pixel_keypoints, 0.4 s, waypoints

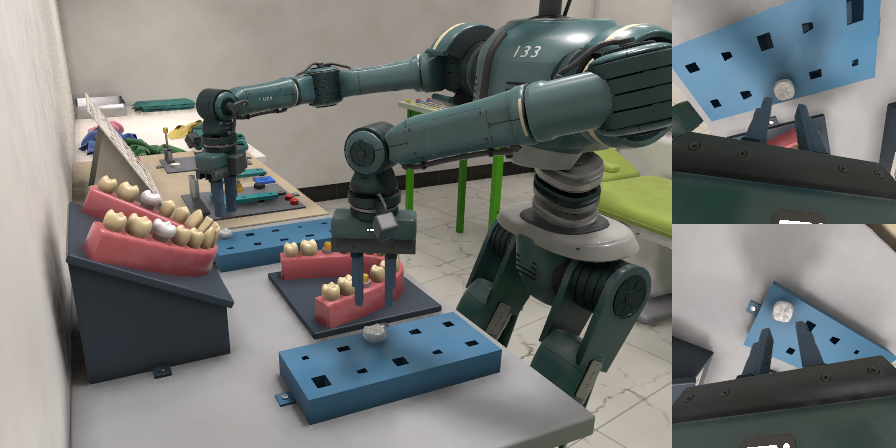R -224 -32 1217, 2 94 33, 42 -31 85, 30. L 53 100 830, 2 94 33, -99 -3 13, 30. Base. Camera 469, -2 -94 -33

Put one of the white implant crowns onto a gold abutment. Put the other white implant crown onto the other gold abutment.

R381393507378484507394473505 L537490495519613491555612498 B500500500
